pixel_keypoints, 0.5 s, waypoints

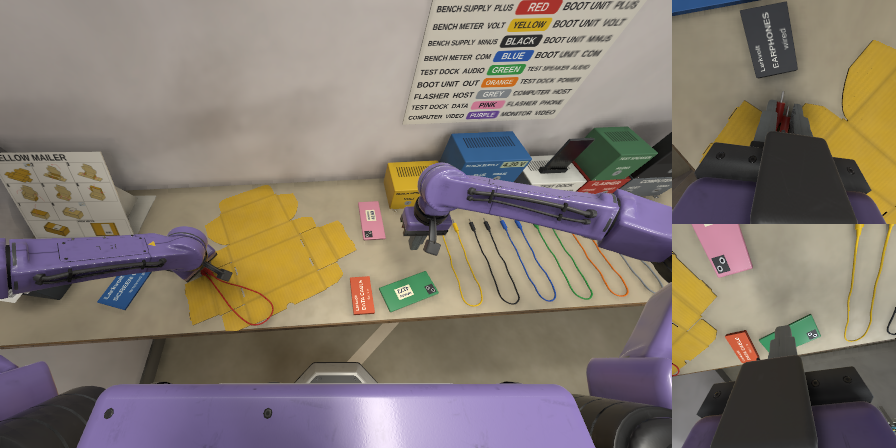R 197 48 648, 0 56 83, 100 -2 2, 0. L -380 123 721, -31 34 89, 57 -68 46, 23. Base. Head 0 56. Camera 686, 0 -56 -83

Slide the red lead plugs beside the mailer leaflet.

R591485500570527500581527500 L359524520373530518363541527 B500500500 E500500
